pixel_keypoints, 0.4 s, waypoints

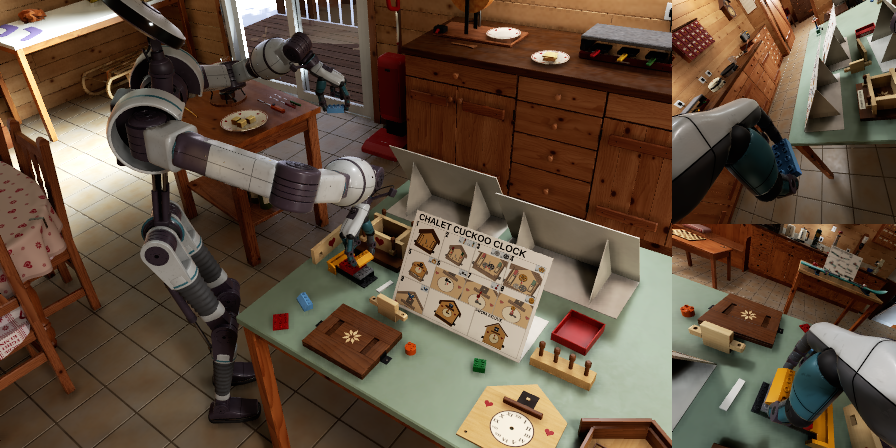R 82 101 1930, 23 88 43, -73 44 -52, 37, tips 22 18 153, 22 95 155, 9 56 79. L -5 -438 2259, 10 81 58, -98 -1 19, 34, tips 22 -24 153, 21 -101 155, 8 -56 78. Base. Camera 1295, -9 -81 -58

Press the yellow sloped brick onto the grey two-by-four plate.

R516502504530546502520555506t503538491i505463490m500500500 L494278500493324499503323501t503464490i505536492m500501501 B500500500
